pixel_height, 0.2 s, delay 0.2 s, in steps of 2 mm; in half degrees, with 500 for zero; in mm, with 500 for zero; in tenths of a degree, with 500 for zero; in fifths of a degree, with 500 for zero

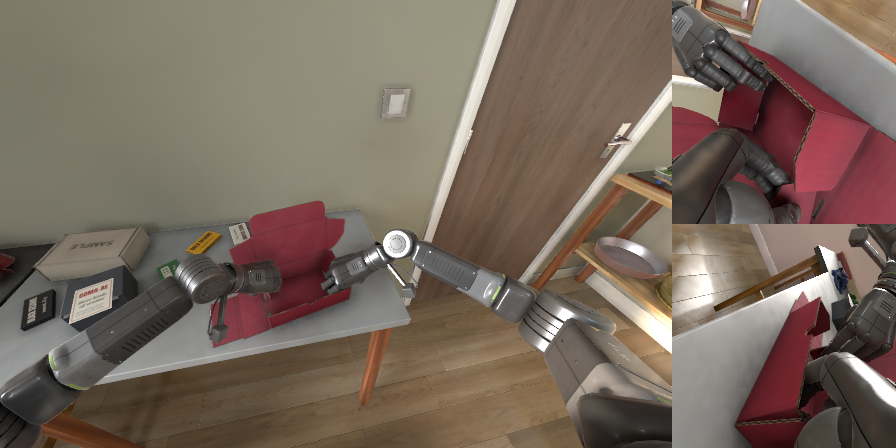R 14 565 417, -27 90 33, -89 -10 -44, 34, tips 14 21 124, 24 70 125, 6 70 125, -10 43 74, -21 39 60. L -180 551 401, -21 85 49, -96 -8 -27, 0, tips 16 -40 123, 21 -54 125, 6 -49 123, -10 -43 56, -22 -42 51. Base. Head -14 37. Camera 1389, 1 63 77, 100 -1 0

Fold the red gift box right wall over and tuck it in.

R338288408499500499494t501505500i499496500m499497500r500499503l500500500 L265288417499500500500t501473487i499516493m498515490r500500500l501501501 B500500500
